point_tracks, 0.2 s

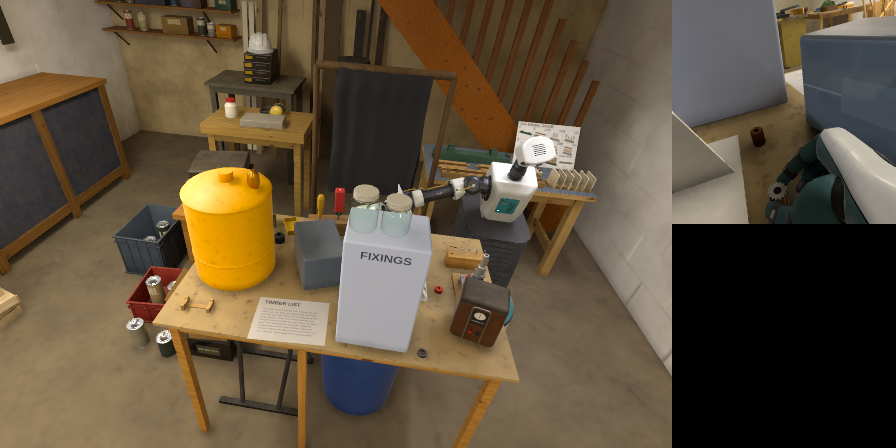R 141 160 1550, 43 90 -1, -69 33 -64, 7, tips 15 32 125, 16 63 125, 7 44 75, -10 40 66, -22 39 60. Base. Camera 1038, 5 -82 -57
0: (356.3, 235.5, 1.552)
1: (370.8, 260.2, 1.559)
2: (366.8, 262.7, 1.542)
3: (0.015, 0.032, 0.125)
4: (0.016, 0.063, 0.125)
5: (0.007, 0.044, 0.075)
6: (-0.010, 0.040, 0.066)
7: (-0.022, 0.039, 0.060)
base: (0.000, 0.000, 0.000)

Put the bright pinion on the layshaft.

0: (356.3, 235.5, 1.552)
1: (370.4, 260.4, 1.557)
2: (367.2, 262.4, 1.543)
3: (0.015, 0.034, 0.125)
4: (0.016, 0.058, 0.125)
6: (-0.010, 0.041, 0.066)
7: (-0.021, 0.039, 0.060)
